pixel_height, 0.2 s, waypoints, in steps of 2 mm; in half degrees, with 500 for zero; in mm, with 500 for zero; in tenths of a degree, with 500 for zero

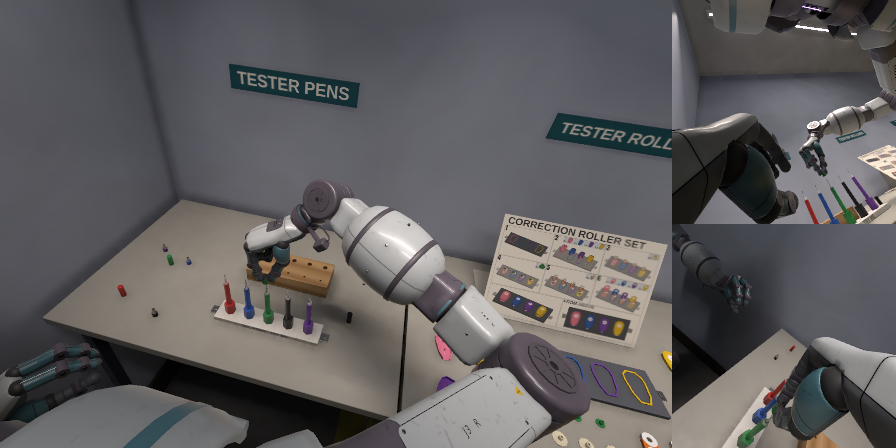R -119 568 541, -9 100 0, -99 -9 6, 0, tips 21 44 153, 24 69 156, 9 56 79. L -418 632 324, 74 26 62, -20 96 -17, 30, tips 22 -33 154, 30 -83 155, 6 -84 154. Base. Camera 1598, 5 60 80, 100 -8 0

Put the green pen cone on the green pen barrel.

R265277507501500500500t502509497i501492498m500499500 L087371483500500500501t500500500i500500500m500500500 B500500500
